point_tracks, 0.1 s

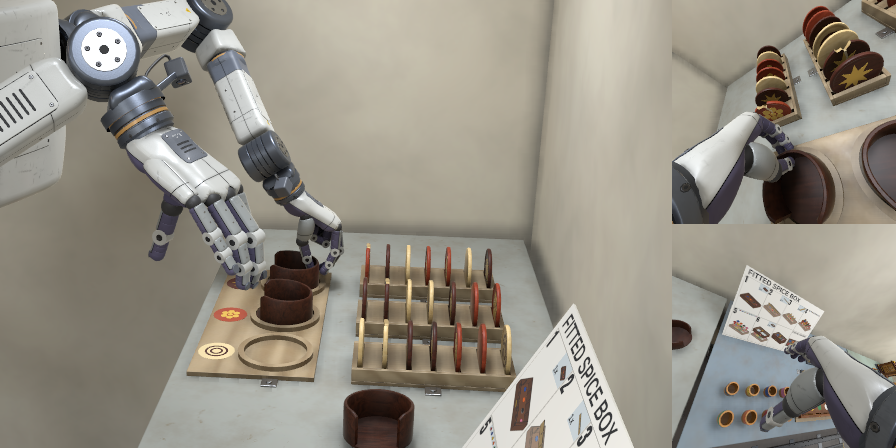R -132 36 1007, -2 94 33, 90 17 -40, 96, tips 15 -12 123, 21 106 124, 4 106 125, -13 107 122, -28 104 102. L -34 75 1779, -8 95 30, -98 -2 -22, 7, tips 15 -37 124, 24 -58 125, 7 -59 125, -10 -43 56, -22 -42 51. Base. Camera 1511, 2 -94 -33
0: (202.3, 144.3, 0.967)
1: (157.4, 248.9, 1.030)
2: (254.5, 269.5, 0.984)
3: (0.015, -0.012, 0.123)
4: (0.021, 0.106, 0.124)
5: (0.004, 0.106, 0.125)
6: (-0.013, 0.107, 0.122)
7: (-0.028, 0.104, 0.102)
10: (321.1, 200.6, 1.743)
11: (308.6, 264.7, 1.776)
12: (323.2, 264.8, 1.782)
13: (0.015, -0.037, 0.124)
14: (0.024, -0.058, 0.125)
15: (0.007, -0.059, 0.125)
16: (-0.010, -0.043, 0.056)
17: (-0.022, -0.042, 0.051)
base: (0.000, 0.000, 0.000)

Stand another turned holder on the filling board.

0: (202.5, 144.6, 0.967)
1: (157.6, 249.2, 1.030)
2: (254.7, 269.8, 0.984)
10: (321.1, 200.5, 1.743)
11: (303.0, 264.6, 1.774)
12: (328.8, 264.8, 1.784)
13: (0.015, -0.026, 0.125)
14: (0.024, -0.068, 0.126)
15: (0.007, -0.068, 0.125)
16: (-0.010, -0.041, 0.060)
17: (-0.022, -0.040, 0.055)
